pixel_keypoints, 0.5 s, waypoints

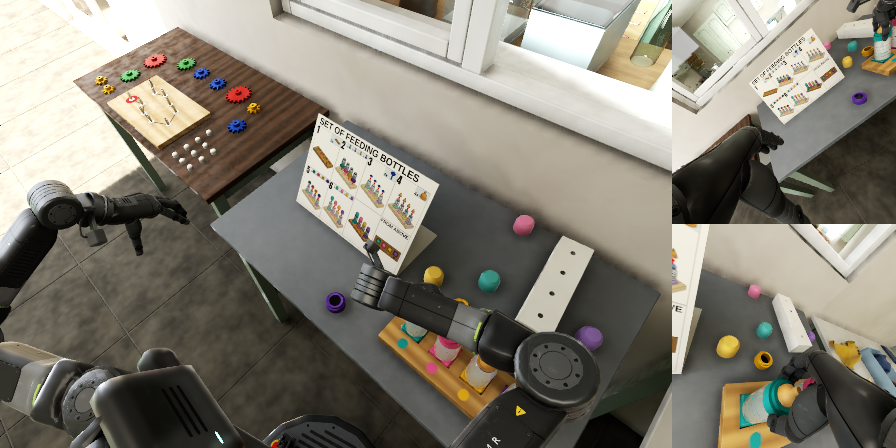R 188 194 869, 10 58 81, 98 -21 3, 44, tips 15 17 124, 24 76 125, 6 76 125, -10 42 56, -22 41 51. L -393 24 874, 10 58 81, -72 60 -34, 96, tips 15 12 123, 21 -106 124, 4 -106 125, -13 -107 122, -28 -104 102. Base. Camera 974, -10 -58 -81

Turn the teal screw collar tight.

R586591499571627503593626496t503534490i498482496m500483495r500500500l501499500 L299465500 B500500500
